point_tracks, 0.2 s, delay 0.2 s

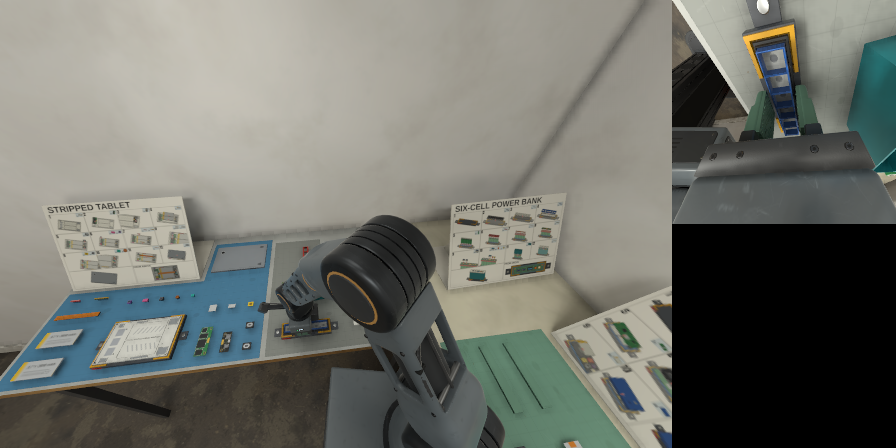R -96 299 663, 1 73 69, -11 -68 72, 29. Base. Camera 1530, 0 -72 -69
0: (297.8, 304.5, 0.581)
1: (302.8, 332.5, 0.646)
2: (302.6, 315.8, 0.681)
base: (0.000, 0.000, 0.000)

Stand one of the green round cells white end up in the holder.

0: (297.7, 302.6, 0.575)
1: (302.8, 332.4, 0.637)
2: (302.6, 313.1, 0.678)
